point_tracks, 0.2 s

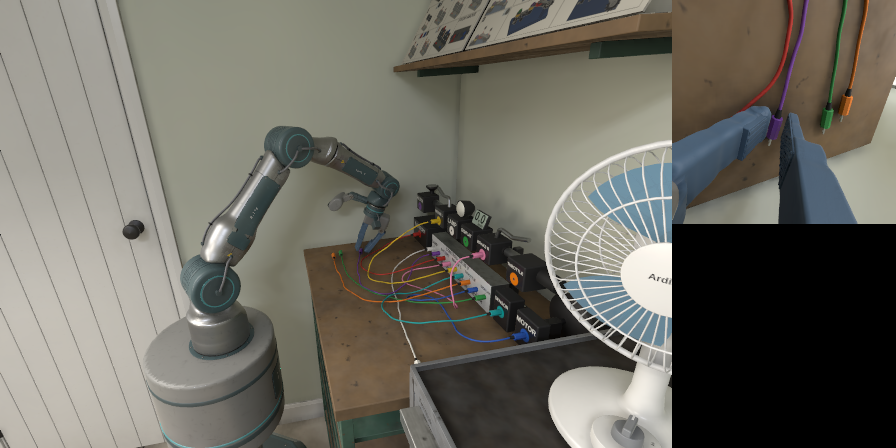R 86 83 1301, -30 86 42, -94 -35 5, 16. Base. Camera 568, -7 -93 -35
0: (370.5, 217.1, 1.251)
1: (363.8, 247.9, 1.301)
2: (354.3, 244.3, 1.302)
base: (0.000, 0.000, 0.000)

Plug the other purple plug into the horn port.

0: (369.0, 220.9, 1.257)
1: (362.5, 251.3, 1.306)
2: (353.1, 247.8, 1.308)
